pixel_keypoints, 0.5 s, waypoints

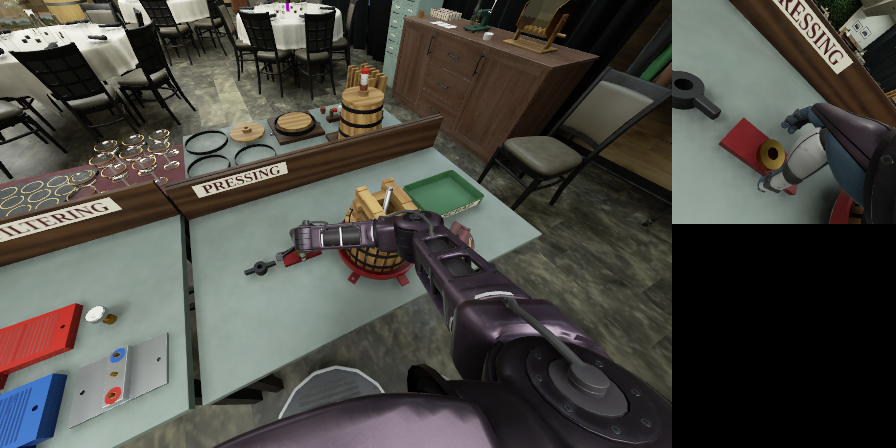R -121 80 751, 0 62 78, -41 -71 57, 72, tips 13 -3 104, 20 82 105, 5 81 105, -9 34 55, -18 33 50. Base. Head -14 52. Camera 1448, 0 -62 -78

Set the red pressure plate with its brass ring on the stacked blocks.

R460509537468554539461528527t500508500i500491500m500492500r500500500l500500499 B500500500
